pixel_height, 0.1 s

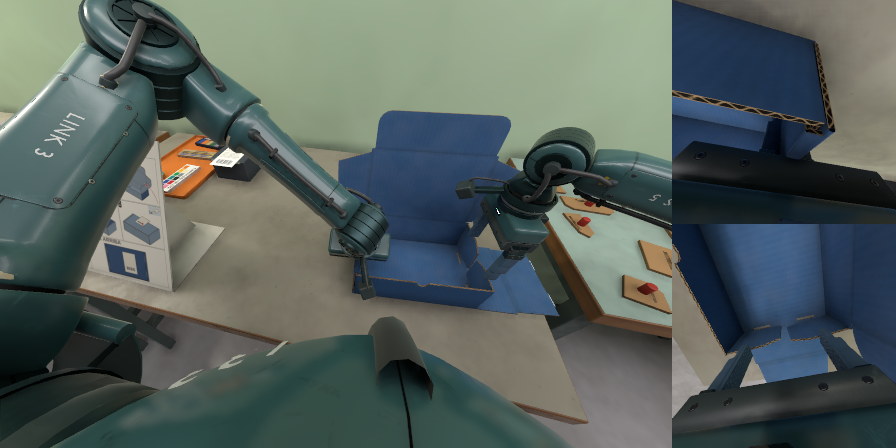R 294 358 272, 1 100 1, 13 -2 99, 94. L 51 422 314, 6 89 45, -99 0 13, 9. Base. Head 12 46. Camera 444, 0 72 70, 100 0 0

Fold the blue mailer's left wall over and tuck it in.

R480254073499500500501 L356257003501500500498 B500500500
